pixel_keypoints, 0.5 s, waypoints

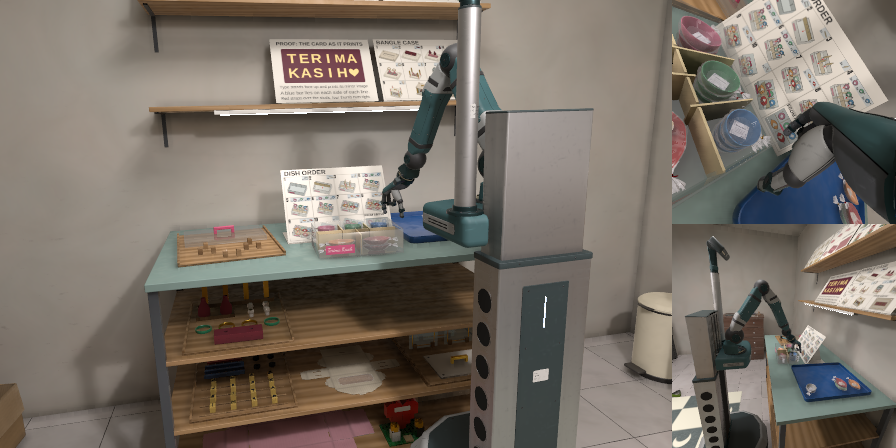R 212 -43 1794, 10 95 29, -60 -17 78, 50, tips 15 2 125, 15 91 126, 6 43 74. Base. Camera 466, -3 -98 -22

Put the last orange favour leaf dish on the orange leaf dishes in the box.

R570431582582474589570470587t500500500i500500500m500500500 B500500500
